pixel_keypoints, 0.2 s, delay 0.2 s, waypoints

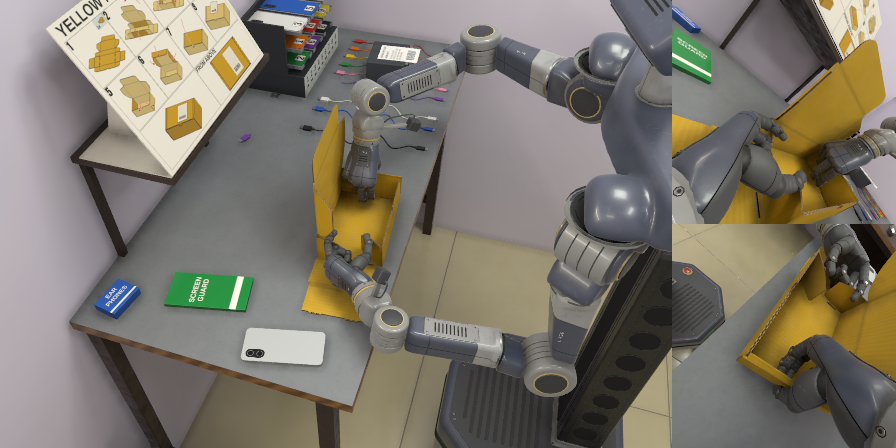R 81 -82 1433, 9 43 90, -23 89 -40, 10, tips 15 35 123, 22 59 124, 6 59 122, -10 44 56, -22 42 51. L 31 32 1270, 21 -65 73, 98 15 -14, 34, tips 24 -15 124, 19 -84 127, 6 -44 64, -10 -43 56, -22 -42 51. Base. Camera 1005, -2 -69 -73

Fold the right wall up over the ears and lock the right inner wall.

R531408499533442498532453501t504531485i499488495m500489495r500500500l501500500 L502585505527527505499521506t492502500i496501500m500500500r500500501l501500500 B501500500
